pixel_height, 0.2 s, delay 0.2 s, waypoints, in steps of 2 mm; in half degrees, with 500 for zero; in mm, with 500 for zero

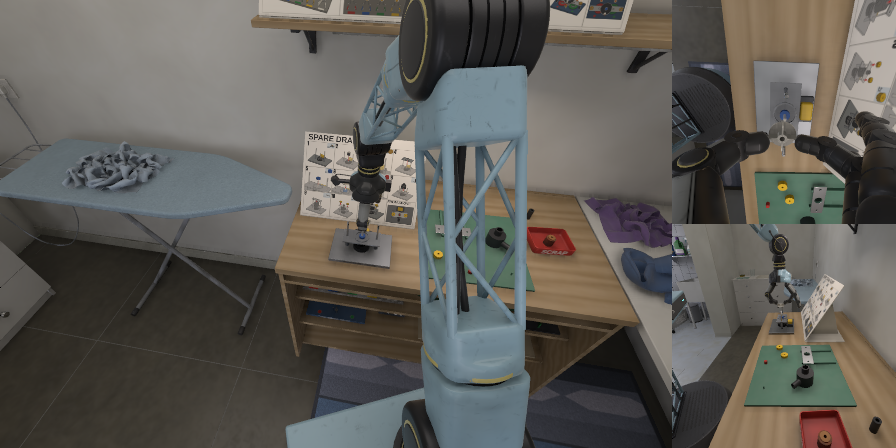R 88 693 707, 0 100 0, 19 0 98, 30, tips 0 -30 158, 30 101 174, 0 23 160, -30 100 173. Camera 1639, 0 71 70, 100 0 0

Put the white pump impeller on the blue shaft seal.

R362224457500500500485t500503498i500500500m500494497r500500500
